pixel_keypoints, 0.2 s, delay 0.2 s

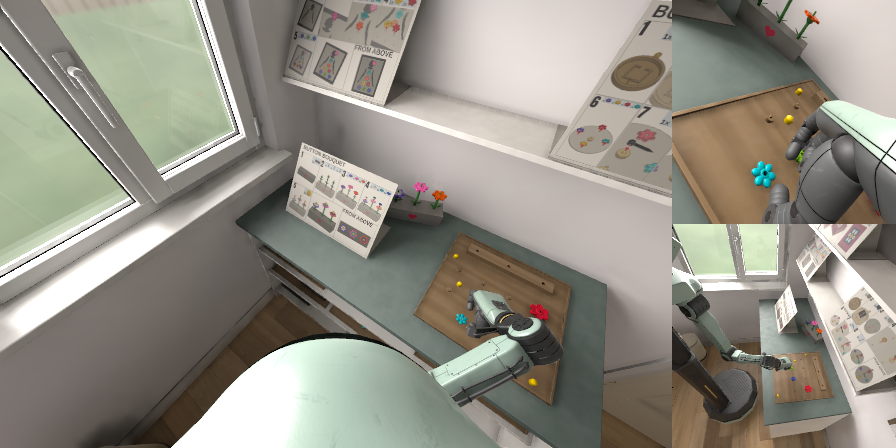R 411 287 752, 0 64 77, 25 -74 62, 21, tips 22 29 129, 22 84 131, 8 53 90, -13 49 79. Base. Camera 1618, 0 -64 -77

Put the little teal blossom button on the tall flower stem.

R651616500633652495632628503i500500500m500500500r500500500 B500500500
